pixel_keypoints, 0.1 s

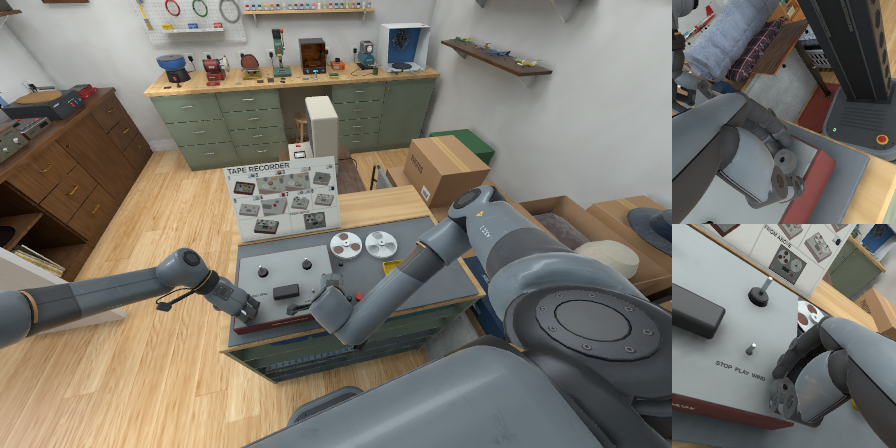R -24 225 689, -1 66 75, 7 -75 66, 16, tips 15 30 123, 25 59 123, 6 65 125, -14 43 56. L -281 267 656, 0 66 75, -94 -25 22, 35, tips 17 -21 124, 26 -73 125, 6 -72 124, -15 -72 121. Base. Head -19 49. Camera 752, 0 -66 -75

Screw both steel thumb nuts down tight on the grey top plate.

R491581499492612507494603491t505519494i499494499m500484493r500500500 L388609499396630499412639500t500500500i500500500m500500500r500500500 B500500500
